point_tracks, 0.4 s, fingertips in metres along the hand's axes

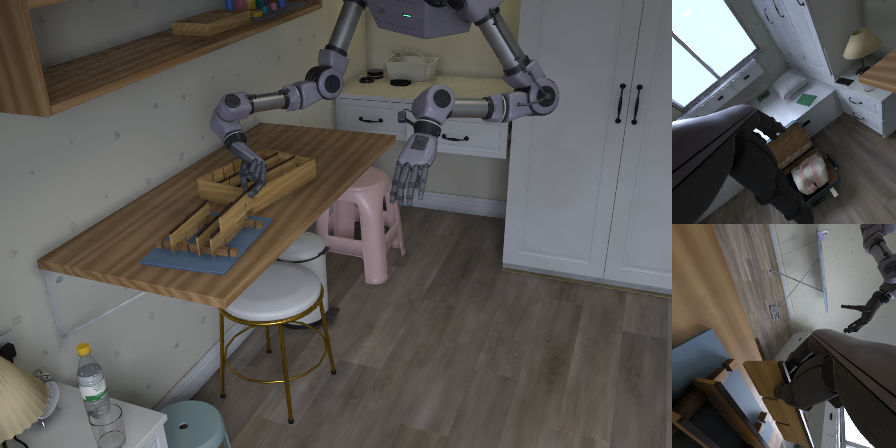R -241 -87 1911, -15 97 -16, 97 12 -21, 0, tips 15 40 124, 21 55 126, 5 54 125, -11 40 60, -27 36 54. L 168 -78 1634, -2 91 42, 48 -36 80, 96, tips 15 12 123, 26 -105 124, 5 -106 125, -16 -106 122, -40 -102 103. Base. Camera 1757, -4 -90 -44
0: (255.5, 150.0, 1.930)
1: (244.7, 191.1, 1.913)
2: (251.5, 191.9, 1.909)
3 thumb: (0.015, 0.040, 0.124)
4 index: (0.021, 0.055, 0.126)
5 middle: (0.005, 0.054, 0.125)
6 ring: (-0.011, 0.040, 0.060)
7 little: (-0.027, 0.036, 0.054)
10: (409.5, 141.8, 1.583)
11: (415.5, 182.4, 1.681)
12: (396.1, 198.3, 1.588)
13 thumb: (0.015, 0.012, 0.123)
14 index: (0.026, -0.105, 0.124)
15 middle: (0.005, -0.106, 0.125)
16 ring: (-0.016, -0.106, 0.122)
17 little: (-0.040, -0.102, 0.103)
base: (0.000, 0.000, 0.000)

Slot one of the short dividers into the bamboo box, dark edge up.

0: (254.8, 141.4, 1.918)
1: (244.0, 182.7, 1.901)
2: (250.9, 183.4, 1.897)
3 thumb: (0.021, 0.074, 0.106)
4 index: (0.019, 0.035, 0.117)
5 middle: (0.005, 0.039, 0.116)
10: (409.6, 141.8, 1.583)
11: (415.6, 182.4, 1.681)
12: (396.1, 198.3, 1.588)
